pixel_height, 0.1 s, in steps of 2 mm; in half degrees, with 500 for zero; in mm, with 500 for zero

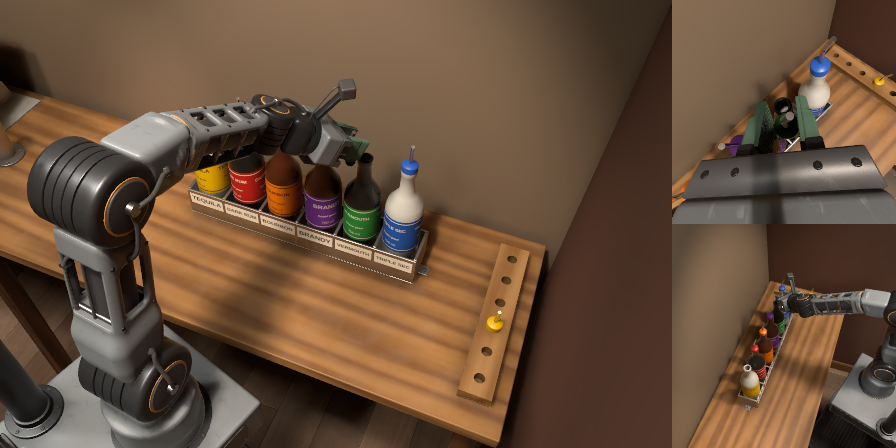R 33 698 791, 73 55 42, 50 0 -87, 28. Camera 1844, 0 76 66, 100 -1 0

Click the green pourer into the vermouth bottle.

R350139574501497500488
